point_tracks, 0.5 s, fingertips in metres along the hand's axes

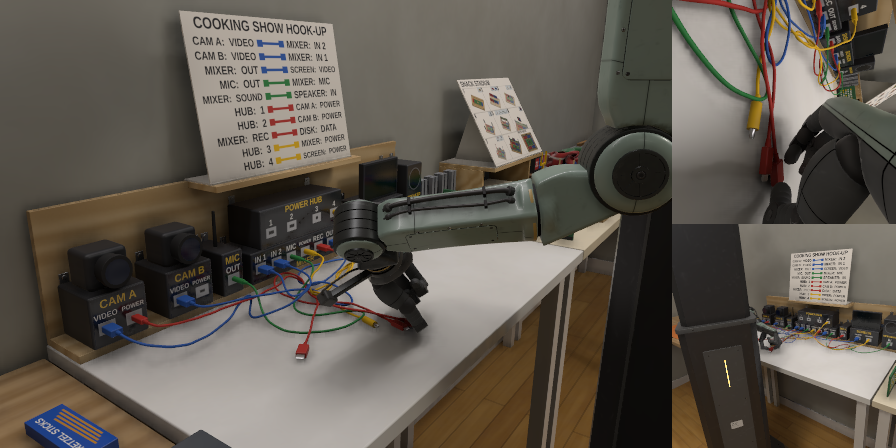R 140 163 942, 59 76 27, -9 -27 96, 14, tips 22 33 129, 23 80 131, 8 53 90, -14 48 79. Base. Camera 426, -1 -96 -27
0: (377.3, 266.6, 0.910)
1: (419.8, 323.1, 0.926)
2: (415.1, 314.5, 0.958)
3 thumb: (0.022, 0.033, 0.129)
4 index: (0.023, 0.080, 0.131)
5 middle: (0.008, 0.053, 0.090)
6 ring: (-0.014, 0.048, 0.079)
base: (0.000, 0.000, 0.000)

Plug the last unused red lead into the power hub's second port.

0: (378.0, 270.5, 0.911)
1: (420.1, 326.7, 0.928)
2: (415.7, 318.4, 0.959)
3 thumb: (0.022, 0.035, 0.129)
4 index: (0.023, 0.078, 0.131)
5 middle: (0.007, 0.053, 0.089)
